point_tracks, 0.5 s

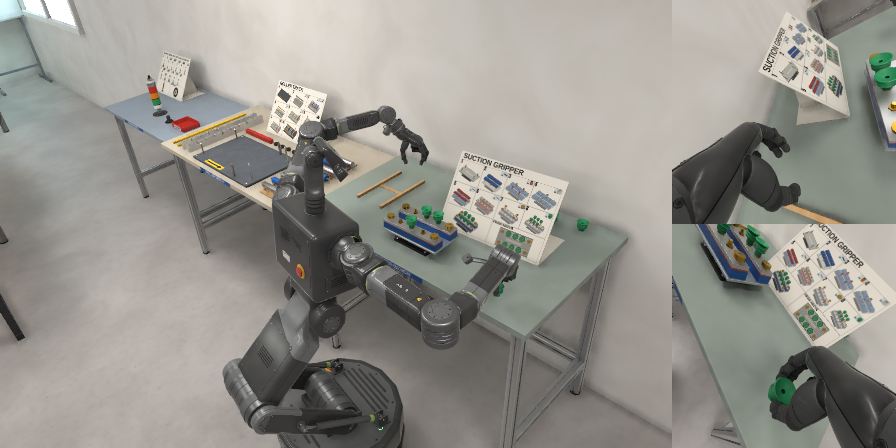R 504 200 1679, 10 83 55, 31 -55 77, 26, tips 16 25 124, 23 65 125, 6 67 125, -10 41 59, -21 40 53. L 315 -255 2170, 11 83 55, -97 -4 26, 47, tips 15 -16 124, 24 -77 125, 6 -77 125, -10 -41 66, -22 -40 59. Base. Camera 2066, -11 -83 -55
0: (498.4, 256.6, 1.612)
1: (495.3, 291.8, 1.661)
2: (496.5, 282.2, 1.697)
3: (0.016, 0.025, 0.124)
4: (0.023, 0.065, 0.125)
5: (0.006, 0.067, 0.125)
6: (-0.010, 0.041, 0.059)
7: (-0.021, 0.040, 0.053)
10: (411.8, 132.8, 2.104)
11: (404.5, 160.0, 2.179)
12: (421.0, 160.2, 2.161)
13: (0.015, -0.016, 0.124)
14: (0.024, -0.077, 0.125)
15: (0.006, -0.077, 0.125)
16: (-0.010, -0.041, 0.066)
17: (-0.022, -0.040, 0.059)
base: (0.000, 0.000, 0.000)

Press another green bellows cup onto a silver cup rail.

0: (471.3, 229.9, 1.680)
1: (469.3, 262.9, 1.734)
2: (470.4, 257.2, 1.758)
3: (0.016, 0.033, 0.123)
4: (0.023, 0.060, 0.124)
5: (0.006, 0.064, 0.124)
6: (-0.010, 0.042, 0.056)
7: (-0.021, 0.041, 0.052)
10: (411.8, 132.8, 2.105)
11: (404.5, 160.1, 2.179)
12: (421.0, 160.3, 2.162)
13: (0.016, -0.016, 0.124)
14: (0.024, -0.078, 0.125)
17: (-0.022, -0.040, 0.060)
